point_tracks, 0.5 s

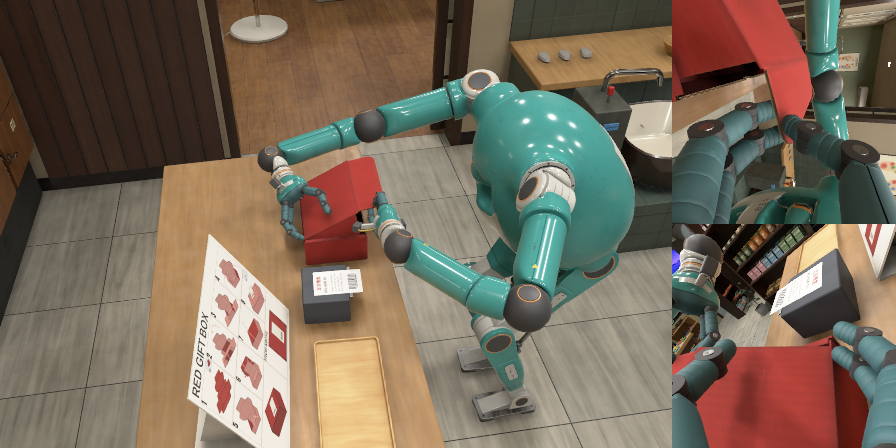R -60 -4 1694, 49 73 -48, -73 64 23, 83, tips 0 -50 146, 12 49 147, -12 50 147. L 99 -46 1665, -17 -41 90, 4 -91 -41, 0, tips 0 6 142, 12 -11 146, -12 -5 144. Base. Camera 1218, -4 -76 -65
0: (289.3, 187.9, 1.752)
1: (325.8, 208.0, 1.682)
2: (296.4, 234.3, 1.706)
3: (0.000, -0.050, 0.146)
4: (0.012, 0.049, 0.147)
5: (-0.012, 0.050, 0.147)
10: (386.4, 224.4, 1.558)
11: (375.1, 200.8, 1.661)
12: (374.5, 208.3, 1.669)
13: (0.000, 0.006, 0.142)
14: (0.012, -0.011, 0.146)
15: (-0.012, -0.005, 0.144)
base: (0.000, 0.000, 0.000)

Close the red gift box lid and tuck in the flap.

0: (291.0, 189.7, 1.756)
1: (327.7, 209.8, 1.687)
2: (298.4, 235.9, 1.710)
3: (0.000, -0.050, 0.145)
4: (0.012, 0.050, 0.147)
5: (-0.012, 0.048, 0.147)
10: (390.7, 228.1, 1.571)
11: (374.3, 206.8, 1.674)
12: (371.2, 214.0, 1.679)
13: (0.000, -0.018, 0.127)
14: (0.012, 0.016, 0.131)
15: (-0.012, 0.014, 0.133)
